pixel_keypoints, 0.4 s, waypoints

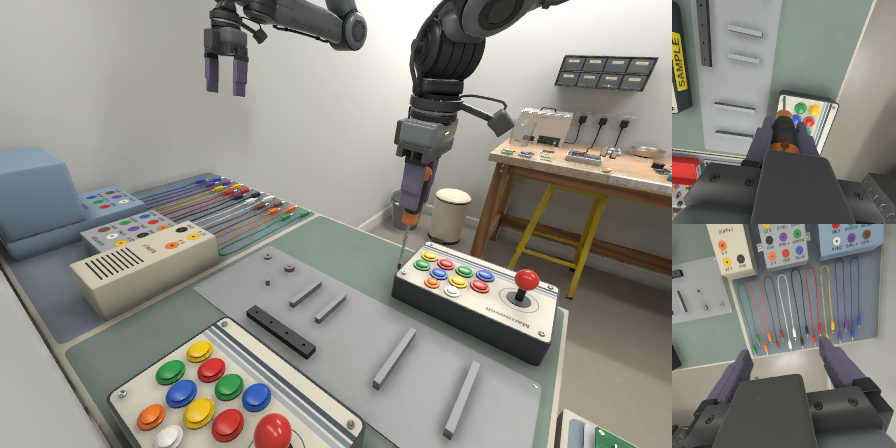R -265 -324 732, -14 93 35, -80 -31 51, 94. L 128 -44 494, -6 85 52, 61 -38 70, 32. Base. Camera 400, 4 -88 -48

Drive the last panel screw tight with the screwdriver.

R390212500 L596343510571449499584467500 B500500500
